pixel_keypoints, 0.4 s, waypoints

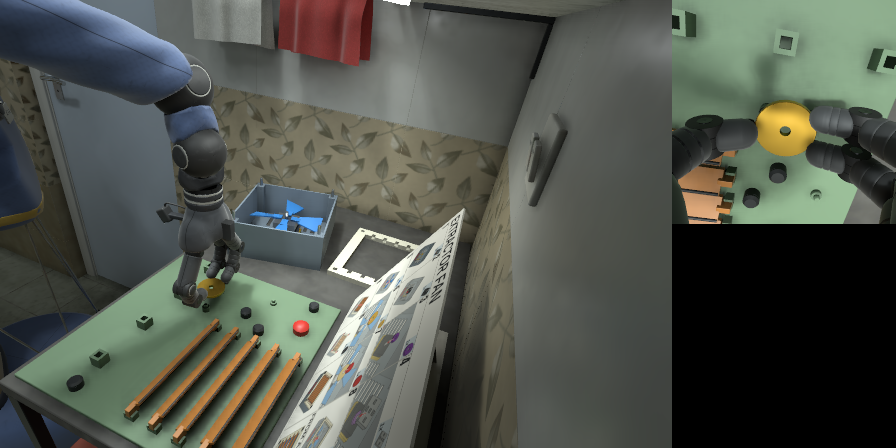R -232 118 689, -11 86 50, 27 -46 85, 37, tips 0 -32 159, 15 28 160, -15 29 160. Base. Camera 521, 11 -86 -50

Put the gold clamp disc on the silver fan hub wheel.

R398453561398544567400526545t500504498i500498499m500496499 B500500500
